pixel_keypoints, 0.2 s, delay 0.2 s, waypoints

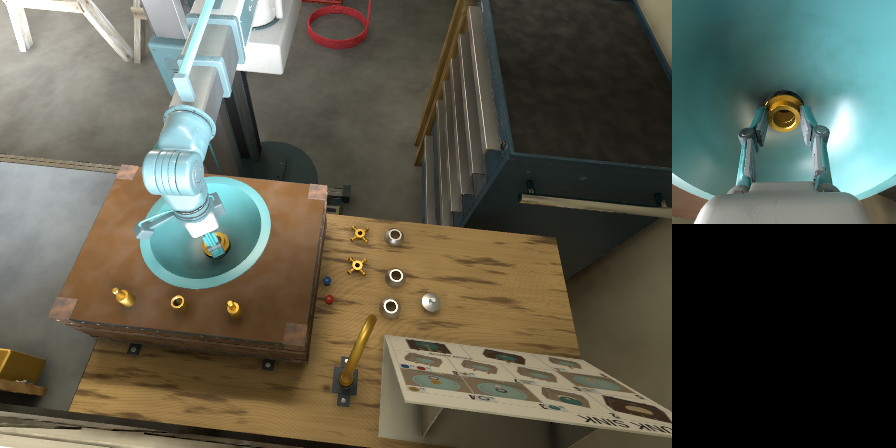R -255 34 780, -3 49 87, -49 -76 42, 41. Camera 823, 3 -49 -87

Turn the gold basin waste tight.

R359478499369538501384509497
